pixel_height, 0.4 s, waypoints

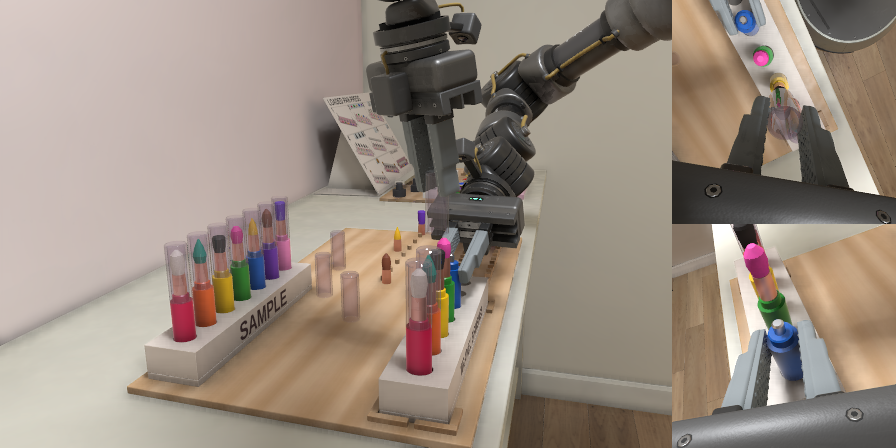R 129 223 670, -46 42 -78, -86 0 51, 22. L 96 102 587, 18 98 10, 50 0 -87, 23. Base. Camera 315, -1 24 97, 100 4 0

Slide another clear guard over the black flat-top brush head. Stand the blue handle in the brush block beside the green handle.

R451271089500500500520 L437182211500500500497 B500500500
